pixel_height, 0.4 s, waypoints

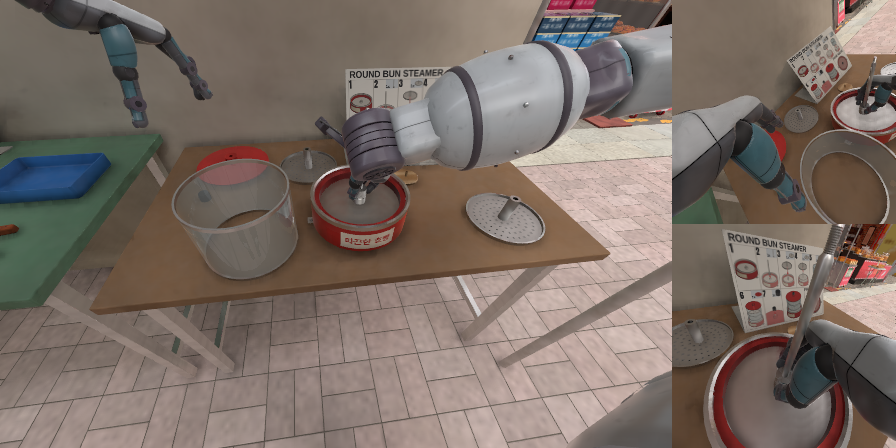R 62 386 487, -26 94 24, 68 0 74, 27, tips 21 34 153, 34 81 155, 9 82 154. L -298 173 473, 16 98 -8, -39 -1 -92, 119, tips 21 14 152, 30 -130 154, 6 -130 154. Base. Camera 488, 0 73 69, 100 0 0

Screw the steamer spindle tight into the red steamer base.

R360188100500423500505t500497500i500502500m500502500 L173101315500500500500 B500500500
